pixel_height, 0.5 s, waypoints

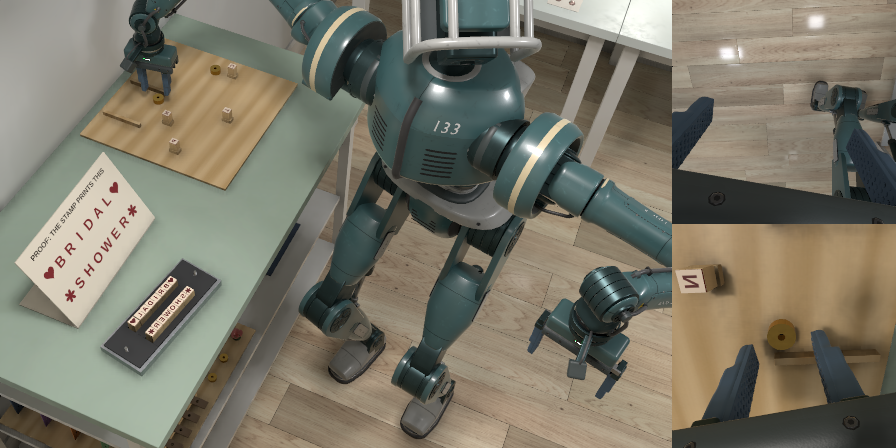R -357 1405 1477, -1 100 0, -98 0 22, 44. L 417 1155 625, 0 100 0, -78 0 63, 110. Base. Camera 1456, 4 79 61, 100 -5 0

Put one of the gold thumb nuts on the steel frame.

R157095023500500500470 L567366302 B500500500
